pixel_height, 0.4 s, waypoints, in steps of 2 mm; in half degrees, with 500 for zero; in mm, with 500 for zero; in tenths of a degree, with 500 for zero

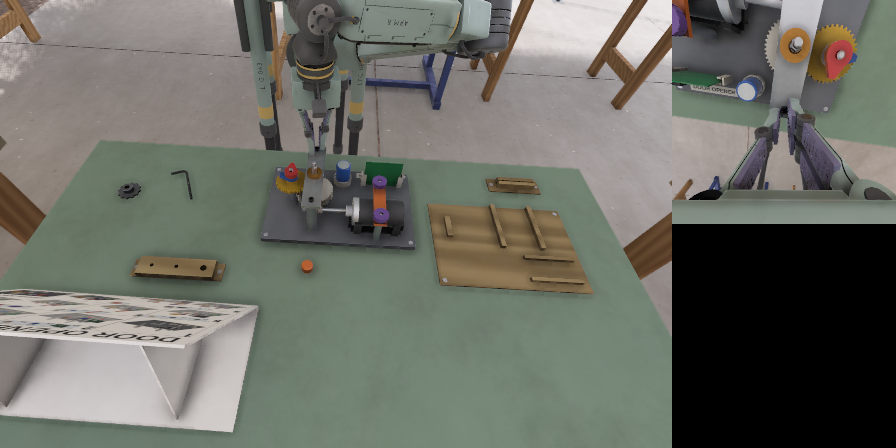R -22 458 558, 1 100 1, -99 1 -11, 9. Base. Camera 1411, 3 80 60, 100 -4 0

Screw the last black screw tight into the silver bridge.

R318141477501611502497 B500500500
